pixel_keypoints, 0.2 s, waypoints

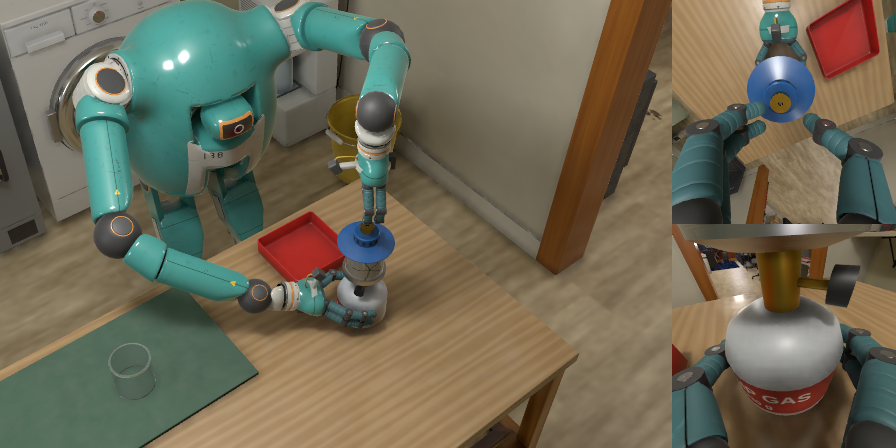R 51 155 1842, 92 3 38, 25 69 -68, 101, tips 0 -59 146, 12 58 147, -12 59 147. L 65 -32 1659, -2 69 72, -13 -71 69, 39, tips 0 29 145, 12 -27 146, -12 -27 146. Base. Camera 1469, 3 -70 -71

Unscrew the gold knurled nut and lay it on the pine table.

R470608503515583500528636505t500534499i500473500m500472500 L534429514529483511532508516t500497500i500503501m500503501 B500500500
